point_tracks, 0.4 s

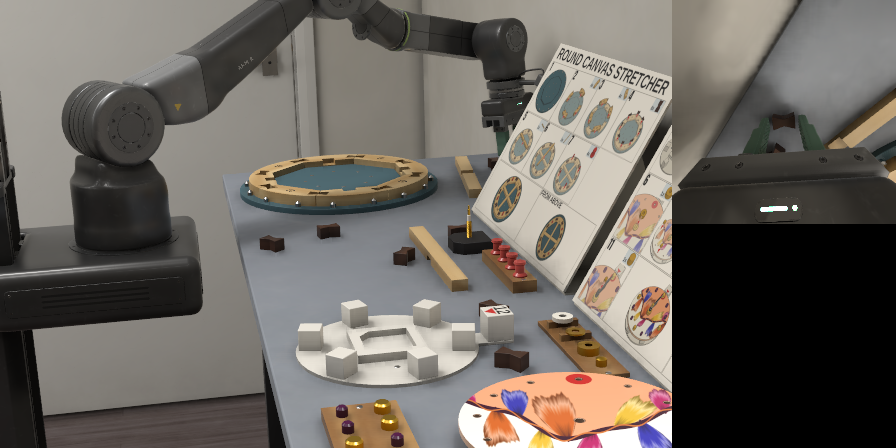R 328 -115 2061, 13 97 19, -65 23 -72, 41. Base. Camera 488, -5 -96 -27
0: (506.3, 95.9, 2.038)
1: (521.9, 157.6, 2.083)
2: (504.2, 163.9, 2.039)
base: (0.000, 0.000, 0.000)

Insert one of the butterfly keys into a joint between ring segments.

0: (506.5, 95.7, 2.038)
1: (516.4, 159.4, 2.068)
2: (510.3, 161.6, 2.053)
